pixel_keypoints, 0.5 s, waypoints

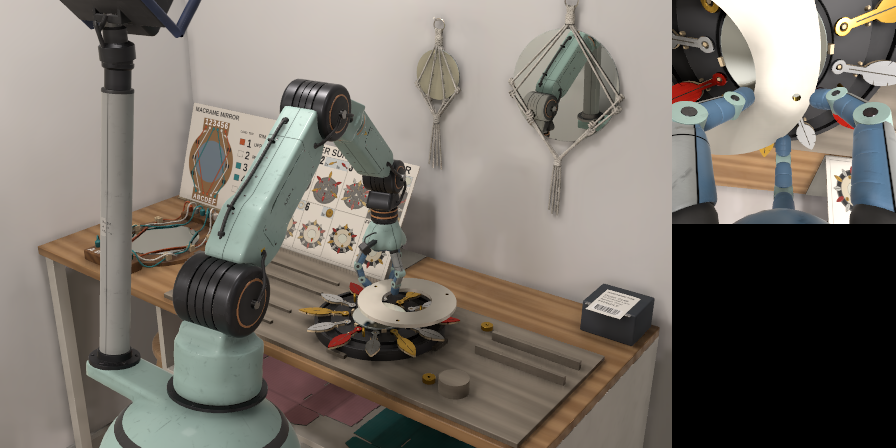R 109 130 1912, 3 93 36, -49 -30 82, 59, tips 0 -40 147, 31 18 146, -32 17 146. Base. Camera 950, -2 -92 -38

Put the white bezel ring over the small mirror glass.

R528514522534595524523579519t500511498i494493498m506492498 B500500500
